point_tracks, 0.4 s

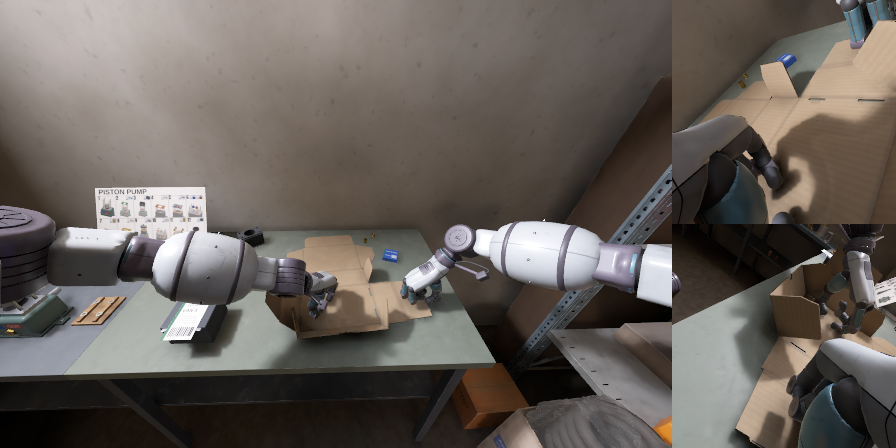R 263 258 738, 5 84 55, -99 10 -7, 11, tips 24 22 135, 30 52 80, 9 54 93. L -39 266 738, 0 84 54, -50 47 -73, 15, tips 24 -32 131, 26 -81 132, 9 -54 91. Base. Head 0 33. Camera 623, 0 -84 -54
0: (421.7, 276.2, 0.673)
1: (420.4, 301.7, 0.739)
2: (411.2, 302.9, 0.737)
3: (0.024, 0.022, 0.135)
4: (0.030, 0.052, 0.080)
5: (0.009, 0.054, 0.093)
10: (322.0, 278.7, 0.673)
11: (320.1, 308.7, 0.726)
12: (325.9, 300.8, 0.751)
13: (0.024, -0.032, 0.131)
14: (0.026, -0.081, 0.132)
15: (0.009, -0.054, 0.091)
base: (0.000, 0.000, 0.000)
head: (-0.001, 0.575)

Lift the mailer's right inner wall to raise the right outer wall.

0: (428.7, 266.3, 0.654)
1: (415.4, 294.6, 0.717)
2: (409.7, 294.2, 0.712)
3: (0.024, 0.026, 0.134)
10: (322.1, 280.4, 0.677)
11: (319.8, 310.6, 0.728)
12: (326.1, 302.0, 0.756)
13: (0.024, -0.031, 0.133)
14: (0.026, -0.085, 0.135)
15: (0.009, -0.054, 0.090)
